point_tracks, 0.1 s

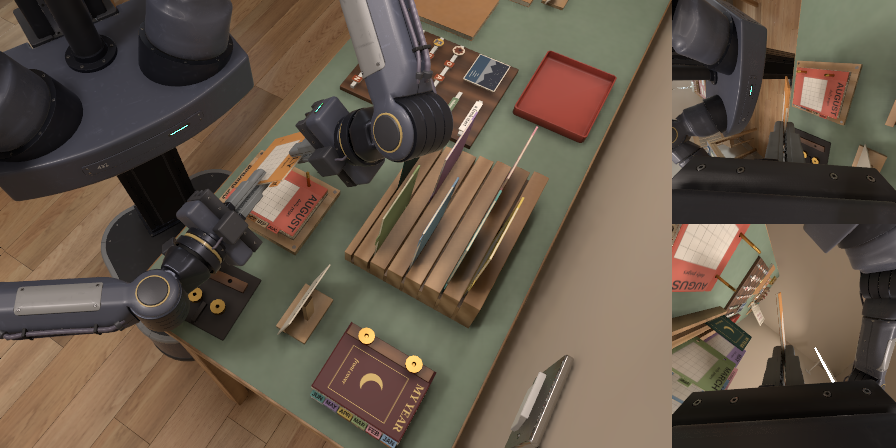R -113 -65 800, 53 -74 41, -61 -67 -43, 3. L -50 -101 769, -59 2 81, 61 67 43, 2. Base. Camera 1654, -1 -49 -87
0: (208.0, 240.4, 0.751)
1: (264.2, 184.8, 0.805)
2: (253.6, 173.6, 0.795)
10: (352.4, 139.4, 0.672)
11: (305.1, 157.4, 0.773)
12: (295.3, 146.2, 0.764)
base: (0.000, 0.000, 0.000)

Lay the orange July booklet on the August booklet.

0: (207.8, 240.2, 0.750)
1: (263.2, 183.7, 0.804)
2: (254.1, 174.1, 0.795)
10: (352.5, 139.3, 0.672)
11: (309.2, 161.5, 0.777)
12: (292.1, 142.2, 0.761)
